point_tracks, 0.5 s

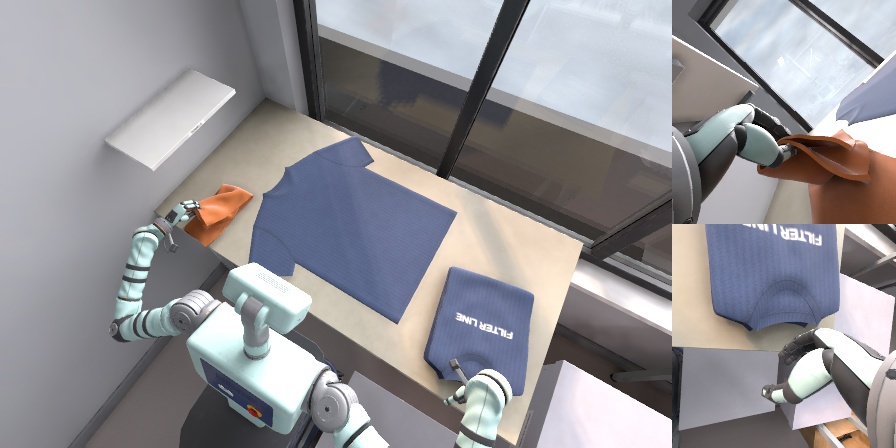R 313 468 895, -51 61 61, 80 10 59, 43, tips 13 12 104, 18 67 105, 3 67 105. L -504 -55 1224, 46 -21 86, -39 83 41, 0, tips 14 -33 103, 19 -46 105, 7 -46 104. Base. Camera 1151, -3 -46 -89
0: (488.1, 384.5, 0.822)
1: (445.4, 401.3, 0.877)
2: (459.5, 396.4, 0.914)
3: (0.013, 0.012, 0.104)
4: (0.018, 0.067, 0.105)
5: (0.003, 0.067, 0.105)
10: (167.1, 214.0, 1.121)
11: (196.0, 210.1, 1.228)
12: (197.2, 205.5, 1.220)
13: (0.014, -0.033, 0.103)
14: (0.019, -0.046, 0.105)
15: (0.007, -0.046, 0.104)
base: (0.000, 0.000, 0.000)

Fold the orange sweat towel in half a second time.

0: (488.1, 384.5, 0.822)
1: (445.4, 401.3, 0.877)
2: (459.4, 396.4, 0.913)
10: (162.0, 228.7, 1.146)
11: (192.0, 223.4, 1.250)
12: (193.1, 219.1, 1.241)
13: (0.018, -0.067, 0.082)
14: (0.016, -0.023, 0.091)
15: (0.004, -0.034, 0.098)
